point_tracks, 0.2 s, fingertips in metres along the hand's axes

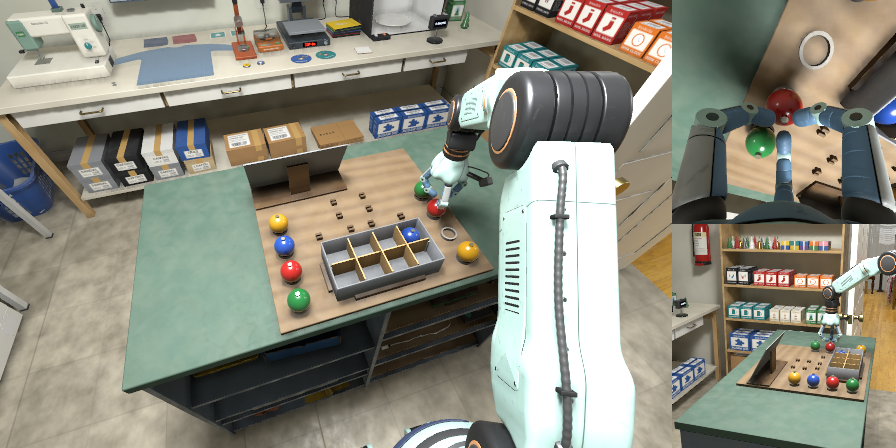R 280 -67 846, 0 65 76, -95 24 -20, 21, tips 0 -19 133, 16 10 133, -16 9 132. Base. Camera 1536, 0 -65 -76
0: (450.7, 163.0, 0.756)
1: (445.1, 196.7, 0.850)
2: (431.6, 200.1, 0.842)
3 thumb: (0.000, -0.019, 0.133)
4 index: (0.016, 0.010, 0.133)
5 middle: (-0.016, 0.009, 0.132)
base: (0.000, 0.000, 0.000)

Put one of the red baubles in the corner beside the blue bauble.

0: (449.9, 165.0, 0.759)
1: (442.8, 198.7, 0.853)
2: (432.6, 201.3, 0.847)
3 thumb: (0.000, -0.013, 0.133)
4 index: (0.011, 0.007, 0.133)
5 middle: (-0.012, 0.007, 0.132)
